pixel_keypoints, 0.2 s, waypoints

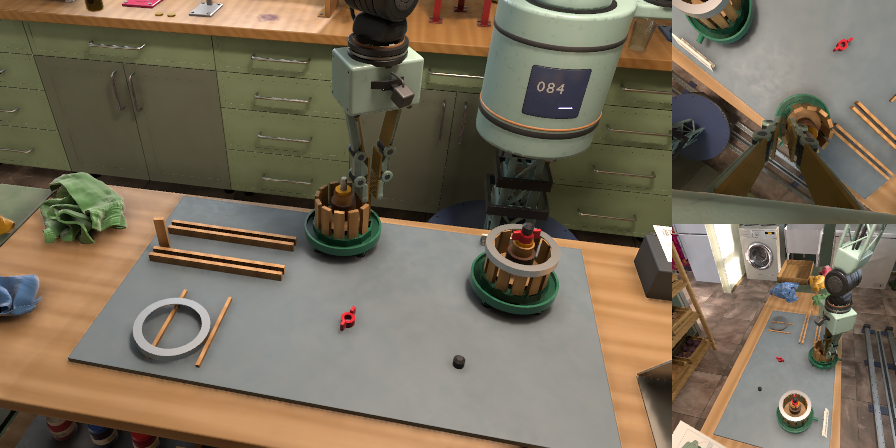R 59 -67 992, -1 78 62, -93 21 -29, 14. Camera 687, 1 -78 -62

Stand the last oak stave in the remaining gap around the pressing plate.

R535320474539411476524418475
